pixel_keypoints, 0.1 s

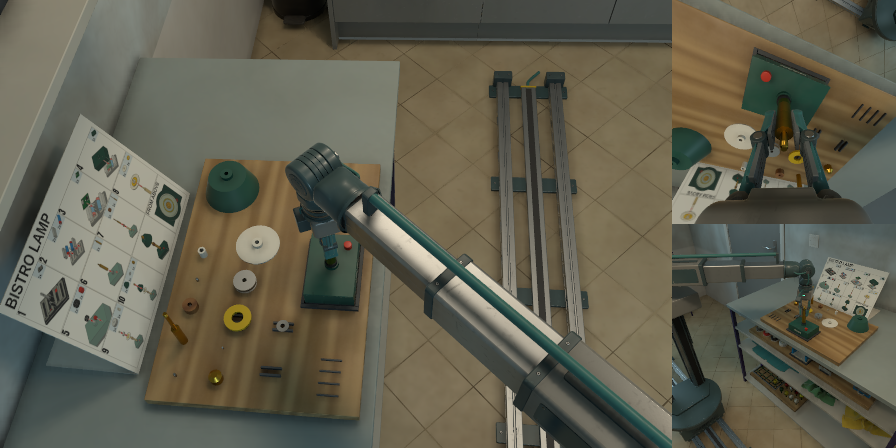R -15 38 1246, 8 53 85, 30 80 -53, 20. Base. Camera 1218, -8 -53 -85

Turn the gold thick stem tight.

R485478501494519498488539503 B500500500
